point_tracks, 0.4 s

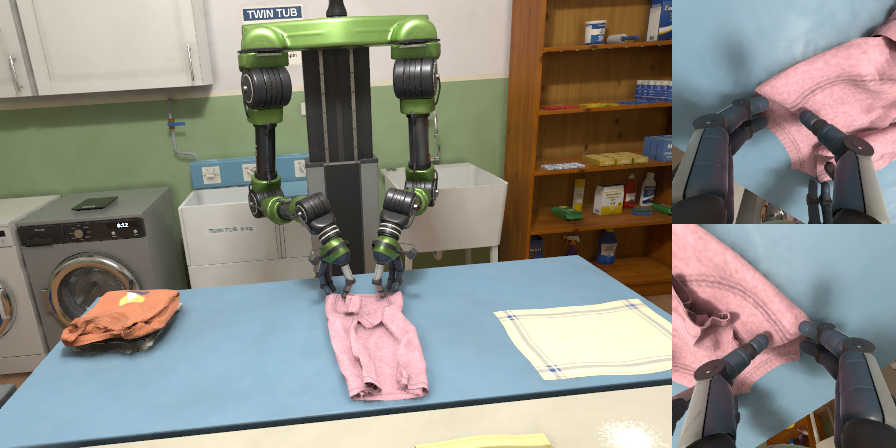R 3 182 1309, 6 95 31, -74 -17 66, 33, tips 0 -26 146, 12 24 147, -12 24 146. L 140 176 1299, 5 95 30, -60 27 -75, 33, tips 0 26 146, 12 -25 147, -12 -24 147. Base. Camera 1458, -6 -95 -31
0: (333.5, 248.7, 1.272)
1: (343.3, 292.1, 1.292)
2: (329.1, 287.1, 1.327)
3: (0.000, -0.026, 0.146)
4: (0.012, 0.024, 0.147)
5: (-0.012, 0.024, 0.146)
10: (385.7, 246.3, 1.263)
11: (381.4, 291.4, 1.279)
12: (391.6, 284.1, 1.319)
13: (0.000, 0.026, 0.146)
14: (0.012, -0.025, 0.147)
15: (-0.012, -0.024, 0.147)
base: (0.000, 0.000, 0.000)

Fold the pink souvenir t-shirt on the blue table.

0: (333.6, 250.5, 1.274)
1: (343.3, 293.9, 1.293)
2: (329.2, 288.9, 1.328)
10: (385.7, 248.0, 1.265)
11: (381.4, 293.0, 1.281)
12: (391.6, 285.7, 1.321)
